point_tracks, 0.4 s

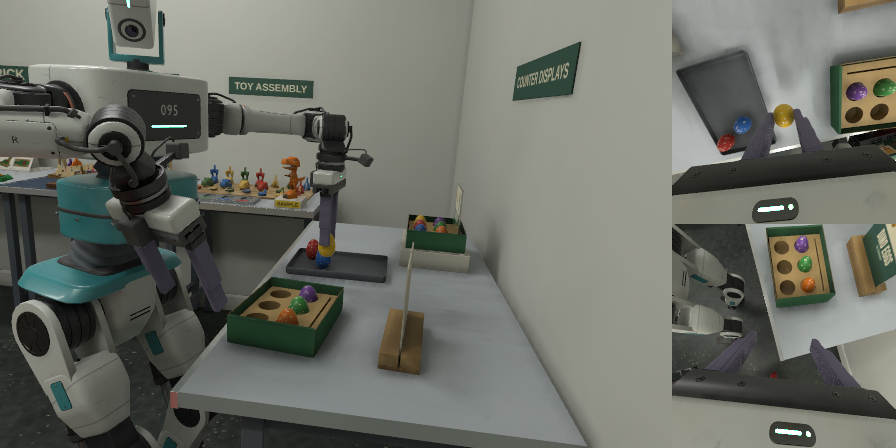R -219 102 708, 16 80 57, 86 16 -48, 100. L -21 34 1120, -5 97 24, -25 22 -94, 38. Base. Camera 1200, 5 -97 -24
0: (160.0, 227.1, 0.639)
1: (162.7, 281.8, 0.736)
2: (219.6, 300.1, 0.679)
10: (328.9, 187.7, 1.090)
11: (323.1, 240.4, 1.092)
12: (329.4, 234.3, 1.147)
base: (0.000, 0.000, 0.000)

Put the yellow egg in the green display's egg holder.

0: (160.0, 227.4, 0.639)
1: (162.7, 282.0, 0.736)
2: (219.6, 300.3, 0.679)
10: (305.6, 192.9, 1.010)
11: (299.3, 249.6, 1.013)
12: (307.1, 243.0, 1.065)
